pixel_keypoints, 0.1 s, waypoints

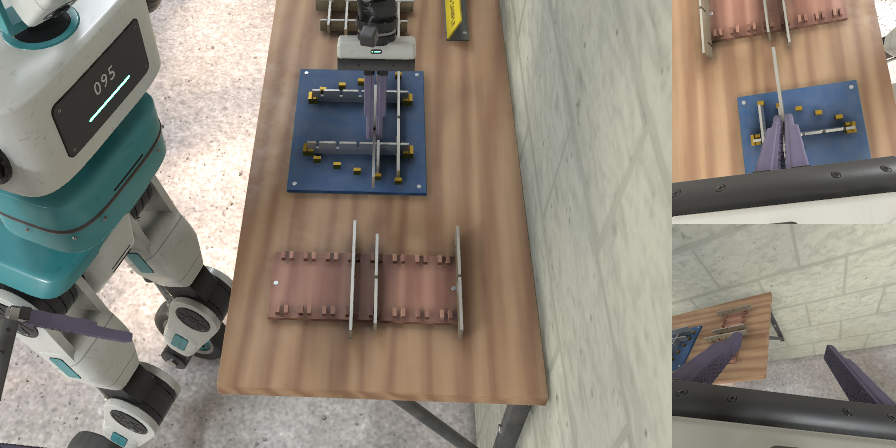R -264 199 924, 84 25 48, -13 96 -26, 128. L 68 -164 1411, 0 87 49, -100 -2 5, 5. Base. Camera 1921, -2 -62 -79

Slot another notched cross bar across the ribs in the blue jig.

R165732500285660500260851500 L525226543518320542529321542 B500500500
